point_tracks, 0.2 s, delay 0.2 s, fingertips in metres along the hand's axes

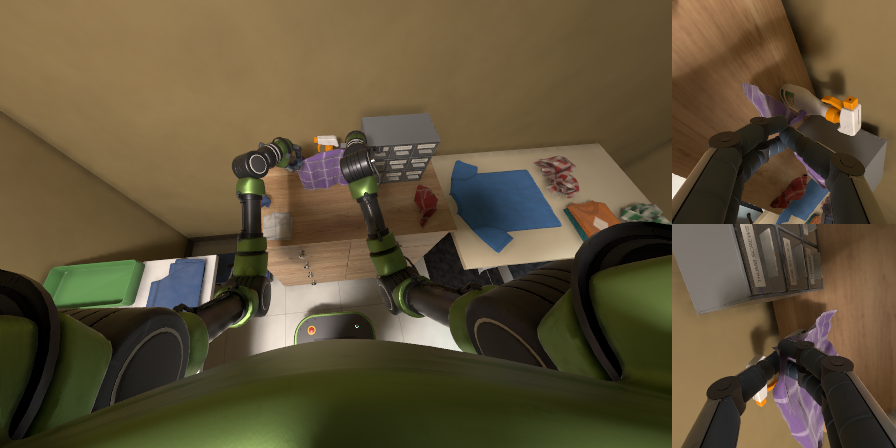R 62 -254 801, 2 -15 99, -3 99 15, 0, tips 0 -5 146, 12 3 148, -12 3 148. L -137 -227 811, 29 -3 96, 43 -89 -16, 0, tips 0 5 144, 12 -5 147, -12 -4 147. Base. Camera 1015, 0 -45 -89
0: (354.6, 145.4, 0.682)
1: (352.5, 149.1, 0.799)
2: (352.3, 154.9, 0.802)
3 thumb: (0.000, -0.005, 0.146)
4 index: (0.012, 0.003, 0.148)
5 middle: (-0.012, 0.003, 0.148)
10: (279.7, 151.4, 0.696)
11: (298.2, 157.8, 0.809)
12: (295.9, 162.9, 0.813)
13 thumb: (0.000, 0.005, 0.144)
14 index: (0.012, -0.005, 0.147)
15 middle: (-0.012, -0.004, 0.147)
base: (0.000, 0.000, 0.000)

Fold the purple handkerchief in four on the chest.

0: (353.5, 156.4, 0.738)
1: (351.5, 162.5, 0.857)
2: (351.3, 167.8, 0.858)
3 thumb: (0.000, 0.017, 0.133)
4 index: (0.012, -0.016, 0.138)
5 middle: (-0.012, -0.016, 0.138)
10: (286.3, 160.1, 0.752)
11: (300.7, 169.3, 0.869)
12: (298.3, 173.9, 0.869)
13 thumb: (0.000, -0.015, 0.134)
14 index: (0.012, 0.012, 0.138)
15 middle: (-0.012, 0.013, 0.138)
